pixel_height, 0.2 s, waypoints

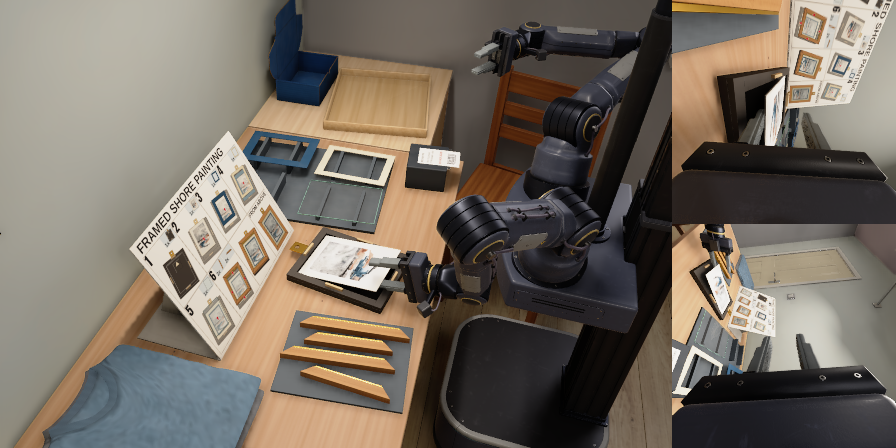R 365 723 1482, -74 0 -67, 0 -100 0, 35. L 103 1010 1021, -86 28 43, -25 -96 12, 52. Base. Camera 1080, 1 65 76, 100 -1 0

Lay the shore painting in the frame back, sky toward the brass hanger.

R478062357500500500500 L377272070500500500507 B500500500
